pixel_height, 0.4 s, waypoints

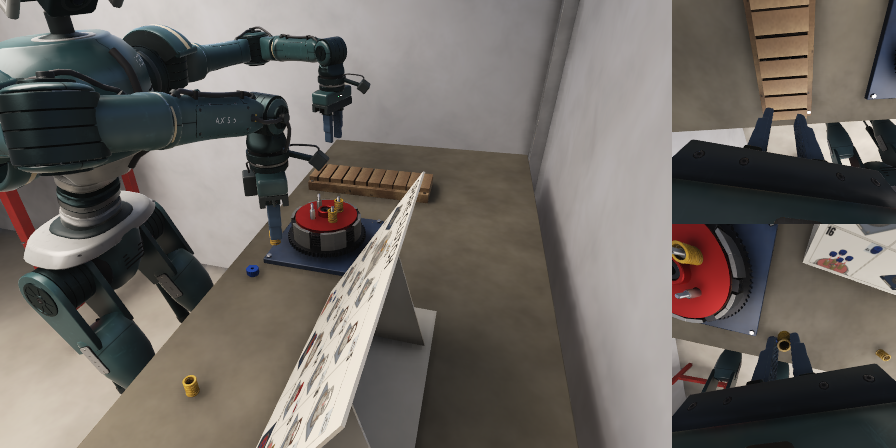R -121 408 658, -2 100 0, 21 0 -98, 18. L -18 393 1094, 0 100 0, -56 0 -83, 30. Base. Camera 531, -2 52 85, 100 3 0

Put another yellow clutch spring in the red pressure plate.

R314179150500500499482 L333134138
